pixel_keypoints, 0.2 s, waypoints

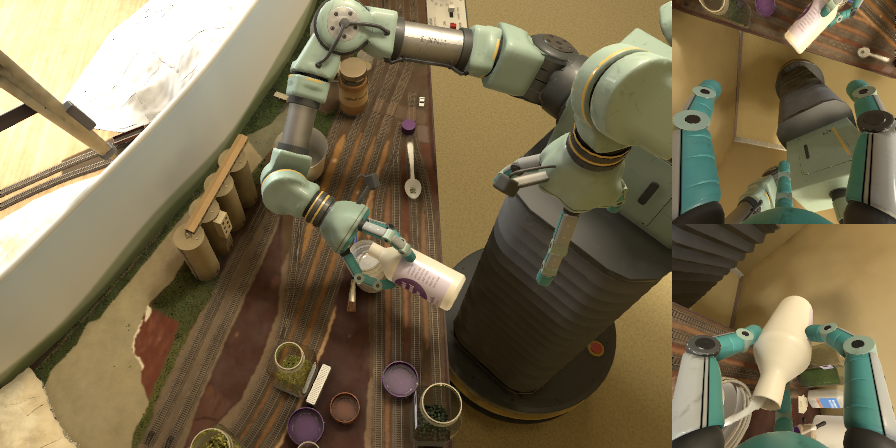R 110 64 1021, 84 54 -3, -35 49 -80, 58, tips 0 -36 146, 31 17 146, -35 20 146. L 275 -7 759, 4 47 88, -69 -63 37, 142, tips 0 82 147, 71 -41 147, -71 -41 147. Camera 2031, -3 -48 -88

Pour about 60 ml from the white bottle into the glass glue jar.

R505498500568540494558570505t500527490i470483485m535481484 L746411500665433500769552500
